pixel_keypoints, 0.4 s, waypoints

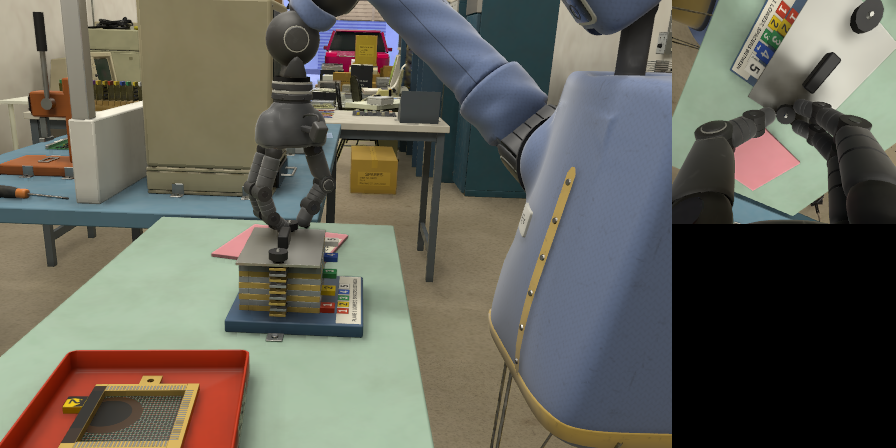R -70 -11 922, -3 96 28, -86 12 -50, 22, tips 0 -23 176, 15 22 178, -15 22 178. Base. Camera 379, 3 -96 -29

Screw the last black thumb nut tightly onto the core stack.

R454366497466478500441484494t500498500i500501500m500501500 B500501501
